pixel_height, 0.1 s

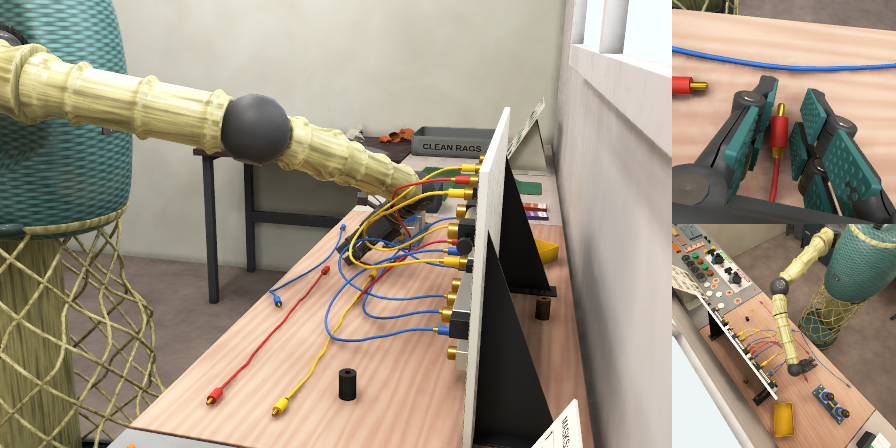R 38 496 1532, -59 71 37, 53 0 85, 22. Camera 527, 0 27 96, 100 0 0

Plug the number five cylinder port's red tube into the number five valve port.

R350251029500500500478
